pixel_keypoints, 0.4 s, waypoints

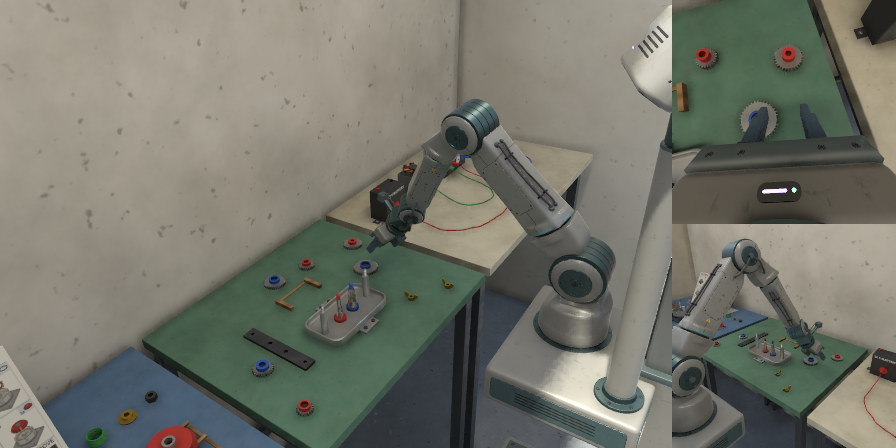R 123 62 1683, -36 47 81, 74 -38 55, 46. Base. Camera 970, -7 -86 -50

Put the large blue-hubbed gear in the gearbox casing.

R549510483522546481537531483
